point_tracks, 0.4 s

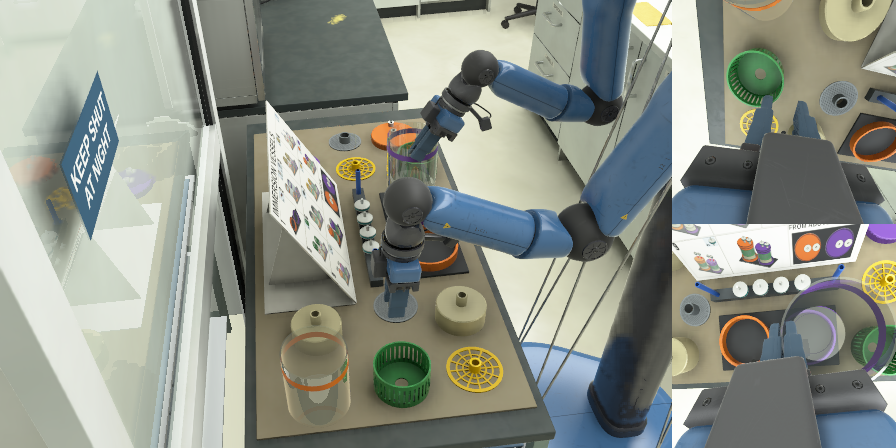R 179 -157 1455, -51 72 47, -18 -63 76, 7. L 102 138 1158, -4 77 63, -12 -63 77, 28. Base. Camera 1026, -5 -77 -64
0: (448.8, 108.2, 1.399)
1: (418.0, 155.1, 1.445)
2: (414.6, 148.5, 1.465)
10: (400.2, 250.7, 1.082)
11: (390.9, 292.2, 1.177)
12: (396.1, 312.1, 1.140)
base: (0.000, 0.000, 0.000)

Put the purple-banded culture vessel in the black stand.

0: (453.3, 121.2, 1.404)
1: (421.9, 166.7, 1.452)
2: (419.3, 161.5, 1.468)
10: (399.9, 250.7, 1.083)
11: (390.6, 292.2, 1.177)
12: (395.9, 312.0, 1.140)
